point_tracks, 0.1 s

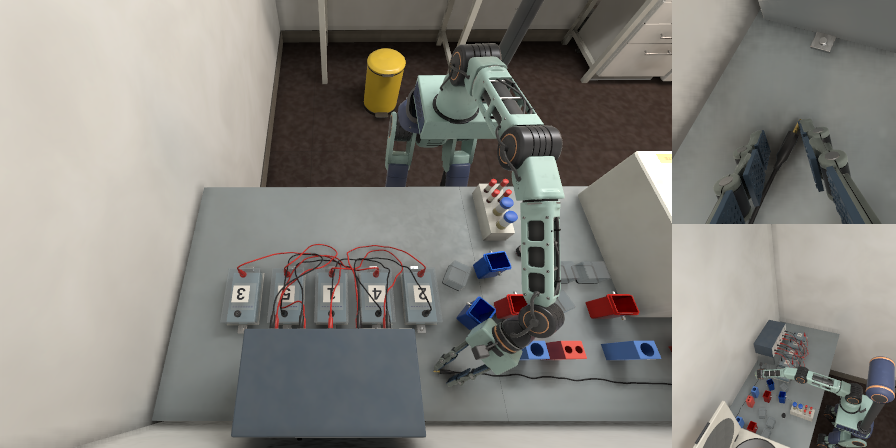R 289 379 776, -46 67 58, -61 -71 35, 33. Base. Camera 889, 0 -44 -90
0: (481.9, 350.7, 0.706)
1: (455.1, 379.9, 0.767)
2: (439.9, 361.6, 0.785)
base: (0.000, 0.000, 0.000)

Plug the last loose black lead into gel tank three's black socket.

0: (481.0, 350.8, 0.709)
1: (449.9, 374.2, 0.776)
2: (444.0, 367.1, 0.783)
